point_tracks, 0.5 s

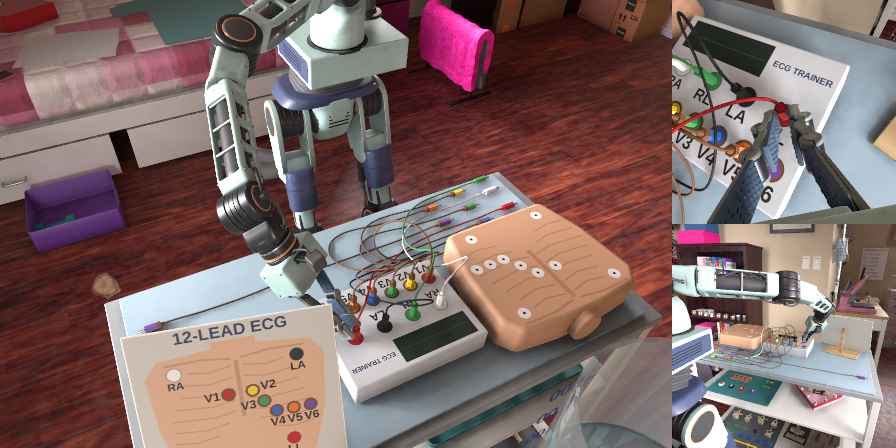R 18 178 929, 57 73 38, -42 66 -63, 13. Base. Camera 860, 0 -72 -69
0: (305.0, 277.1, 0.883)
1: (349.1, 316.7, 0.940)
2: (341.5, 331.3, 0.919)
base: (0.000, 0.000, 0.000)

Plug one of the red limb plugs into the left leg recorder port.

0: (305.7, 276.5, 0.883)
1: (351.4, 313.0, 0.944)
2: (340.4, 334.2, 0.914)
